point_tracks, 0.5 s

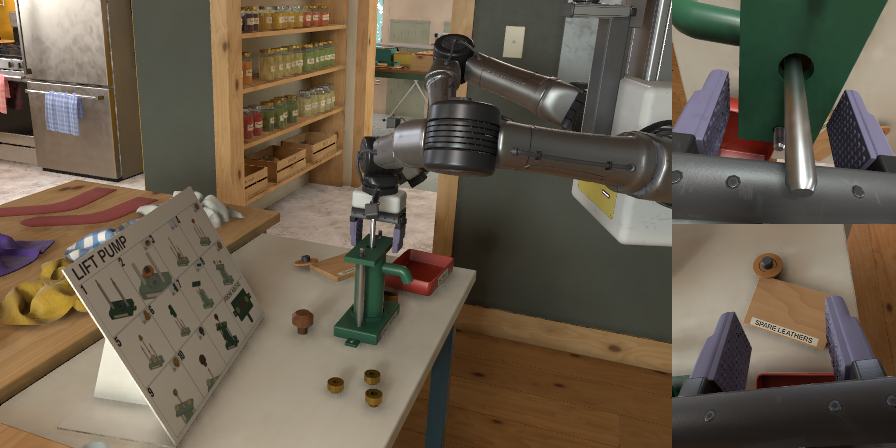R 106 -97 1488, -75 46 48, 37 -30 88, 57. L 81 33 1280, -3 94 33, -93 -15 34, 74. Base. Camera 617, 3 -94 -33
0: (423.6, 153.8, 1.431)
1: (375.8, 185.0, 1.454)
2: (386.2, 176.7, 1.522)
10: (379.4, 181.3, 1.240)
11: (353.7, 236.1, 1.296)
12: (398.9, 243.9, 1.264)
base: (0.000, 0.000, 0.000)

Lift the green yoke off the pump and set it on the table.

10: (379.5, 181.3, 1.240)
11: (359.5, 237.0, 1.292)
12: (393.0, 242.8, 1.268)
